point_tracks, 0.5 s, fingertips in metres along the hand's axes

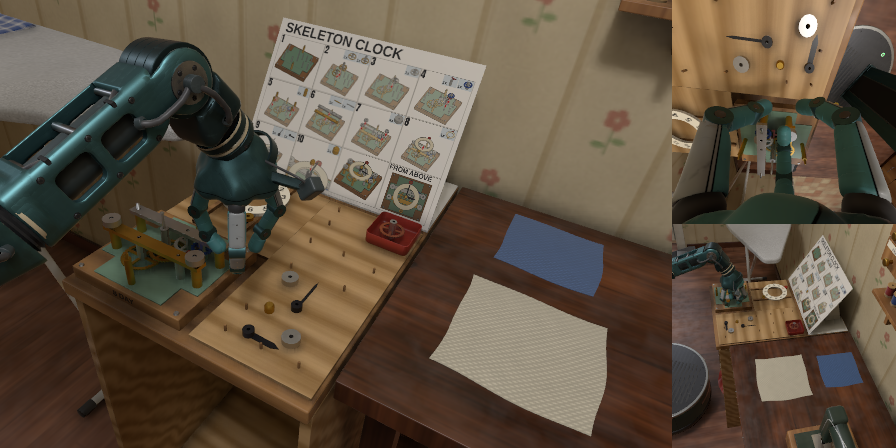R -124 31 629, -11 80 59, -77 30 -56, 34, tips 0 -25 152, 22 13 153, -22 13 152. Base. Camera 1263, 9 -81 -58
0: (235.6, 164.9, 0.558)
1: (254.8, 241.2, 0.643)
2: (217.1, 255.4, 0.614)
3 thumb: (0.000, -0.025, 0.152)
4 index: (0.022, 0.013, 0.153)
5 middle: (-0.022, 0.013, 0.152)
base: (0.000, 0.000, 0.000)

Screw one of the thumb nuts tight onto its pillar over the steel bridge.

0: (293.7, 224.7, 0.534)
1: (310.5, 300.4, 0.613)
2: (268.0, 309.8, 0.594)
3 thumb: (0.000, -0.026, 0.153)
4 index: (0.022, 0.012, 0.153)
